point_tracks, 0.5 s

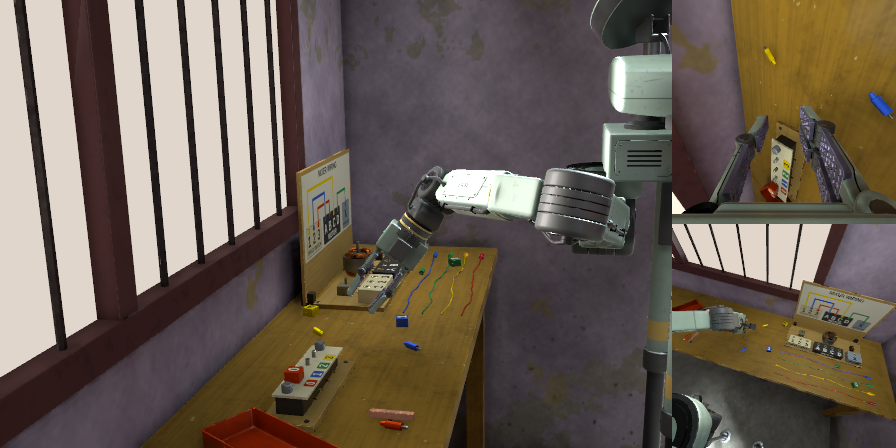R 56 134 1454, -57 80 21, 81 59 -3, 39. Base. Camera 556, -4 -98 -21
0: (401.6, 243.9, 1.429)
1: (351.9, 284.7, 1.455)
2: (377.3, 303.1, 1.453)
base: (0.000, 0.000, 0.000)

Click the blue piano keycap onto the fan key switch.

0: (412.9, 229.2, 1.522)
1: (378.5, 276.6, 1.562)
2: (405.9, 286.8, 1.560)
